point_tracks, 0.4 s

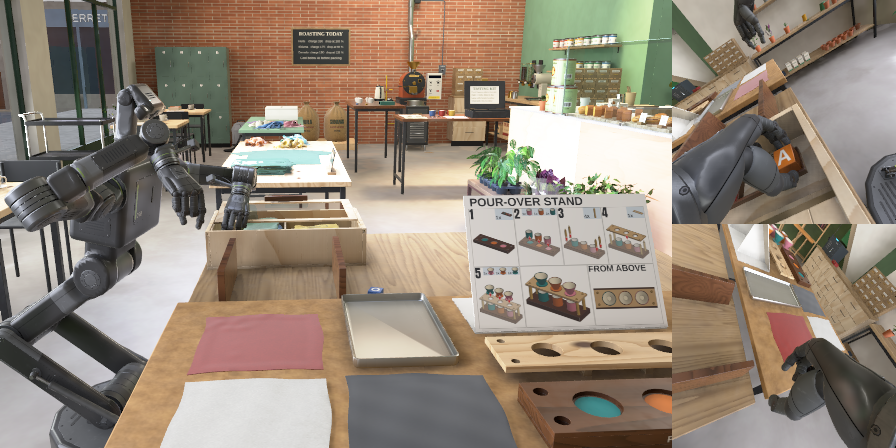R -350 -5 1408, 0 96 27, 76 17 -62, 26, tips 16 18 124, 15 75 125, 6 44 74, -10 40 66, -22 39 60. L -337 39 1813, -16 99 4, -10 -5 99, 39, tips 15 -19 124, 24 -74 125, 6 -74 125, -10 -41 63, -21 -39 59. Base. Camera 1391, 0 -97 -26
0: (186.5, 171.7, 1.376)
1: (184.1, 219.2, 1.423)
2: (195.7, 222.4, 1.394)
3: (0.016, 0.018, 0.124)
4: (0.015, 0.075, 0.125)
5: (0.006, 0.044, 0.074)
6: (-0.010, 0.040, 0.066)
7: (-0.022, 0.039, 0.060)
10: (232.4, 197.5, 1.808)
11: (227.3, 235.0, 1.842)
12: (225.7, 236.4, 1.783)
13: (0.015, -0.019, 0.124)
14: (0.024, -0.074, 0.125)
15: (0.006, -0.074, 0.125)
16: (-0.010, -0.041, 0.063)
17: (-0.021, -0.039, 0.059)
base: (0.000, 0.000, 0.000)

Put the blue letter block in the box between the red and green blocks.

0: (186.4, 171.6, 1.376)
1: (184.0, 219.1, 1.423)
2: (195.7, 222.4, 1.394)
3: (0.016, 0.019, 0.124)
7: (-0.021, 0.039, 0.060)
10: (232.3, 183.0, 1.797)
11: (227.6, 221.0, 1.830)
12: (226.1, 222.0, 1.772)
13: (0.015, -0.020, 0.124)
15: (0.006, -0.073, 0.125)
16: (-0.010, -0.040, 0.066)
17: (-0.021, -0.040, 0.059)
